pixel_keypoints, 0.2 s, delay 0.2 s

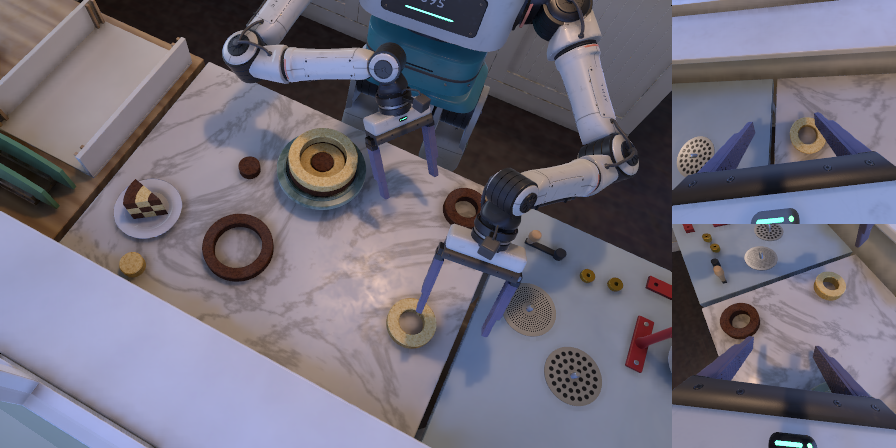R 156 -92 1098, 23 81 54, -89 41 -23, 111. L 213 167 929, -24 84 49, -94 -33 11, 111. Base. Camera 1914, 4 -42 -91

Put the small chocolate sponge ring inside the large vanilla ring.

R603382516635430519591475514 L644561497584621497654659497 B500500500
